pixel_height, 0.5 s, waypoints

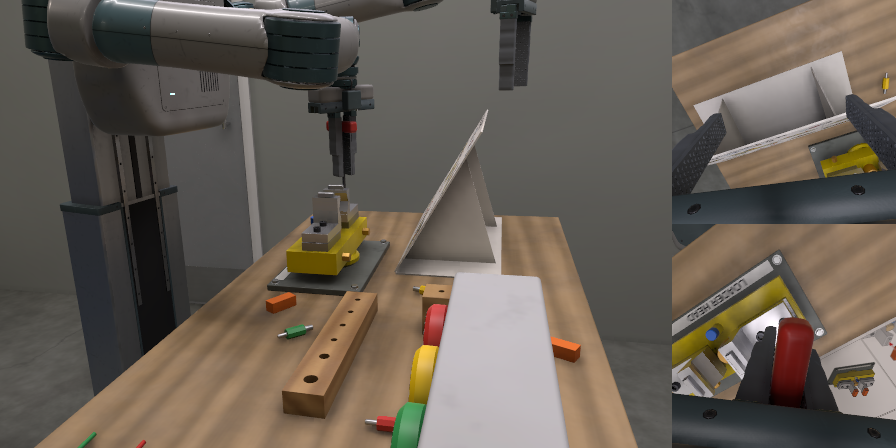R 8 212 1146, 0 100 0, 83 0 56, 17. L 329 48 1089, 0 100 0, -46 0 -89, 128. Base. Camera 387, -1 27 96, 100 4 0

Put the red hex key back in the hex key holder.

R359163194500459500483 L513081338500500500500 B500500500
